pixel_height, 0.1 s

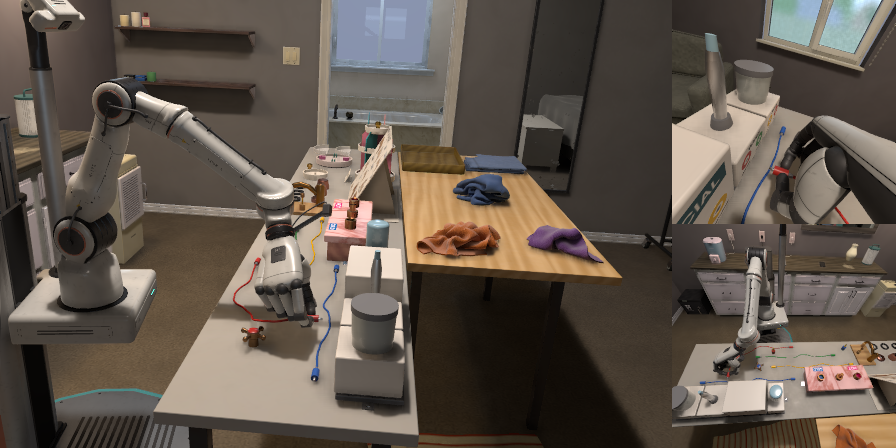R -31 632 1119, 35 93 -5, -13 -1 -99, 0, tips 25 51 154, 27 80 157, 9 64 89, -15 62 79, -31 60 72. Base. Camera 672, 1 34 94, 100 -4 0

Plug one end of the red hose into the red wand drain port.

R309321041500500500501t501508497i501493496m500500500r500500500l501500500 B500500500
